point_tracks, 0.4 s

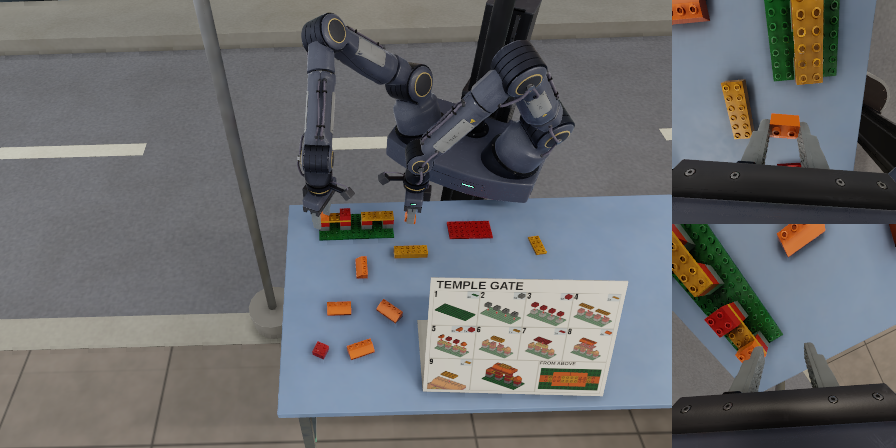R -39 -17 1404, 3 64 77, -44 70 -56, 46. L 215 -27 1441, 2 64 77, 15 -76 63, 31. Base. Camera 1185, -2 -64 -77
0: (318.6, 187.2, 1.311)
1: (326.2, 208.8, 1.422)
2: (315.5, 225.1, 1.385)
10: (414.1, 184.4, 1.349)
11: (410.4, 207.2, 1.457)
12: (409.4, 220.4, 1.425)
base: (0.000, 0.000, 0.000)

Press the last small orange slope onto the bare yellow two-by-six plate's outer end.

0: (318.4, 194.0, 1.291)
1: (327.8, 216.4, 1.400)
2: (313.1, 231.3, 1.367)
10: (414.1, 184.5, 1.349)
11: (410.1, 210.9, 1.448)
12: (409.7, 216.5, 1.434)
